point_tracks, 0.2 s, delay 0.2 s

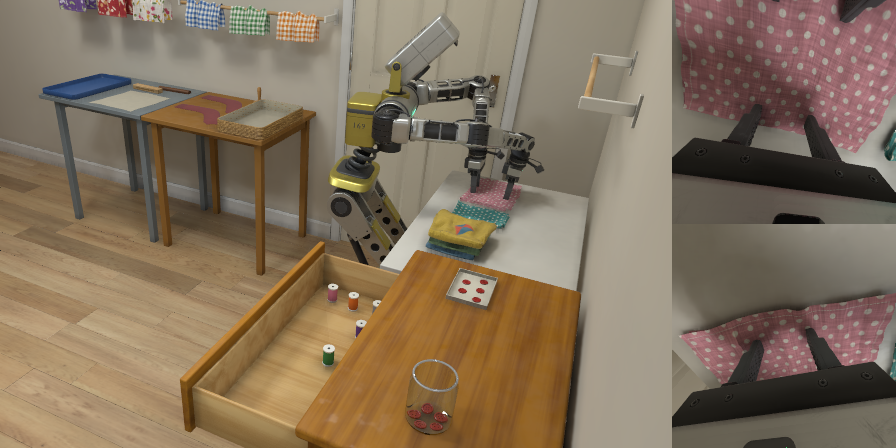R 658 -118 2168, -13 86 49, -39 41 -82, 60. L 542 -146 2209, 3 90 44, -40 41 -82, 60. Base. Camera 1644, 5 -88 -46
0: (516.1, 163.6, 2.109)
1: (508.4, 188.5, 2.201)
2: (505.4, 196.1, 2.135)
10: (476.5, 156.4, 2.157)
11: (472.0, 189.4, 2.177)
12: (475.9, 182.0, 2.242)
base: (0.000, 0.000, 0.000)

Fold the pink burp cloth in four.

0: (516.1, 164.5, 2.111)
1: (508.4, 189.4, 2.203)
2: (505.5, 197.0, 2.137)
10: (476.3, 157.7, 2.159)
11: (471.8, 190.6, 2.179)
12: (475.7, 183.2, 2.245)
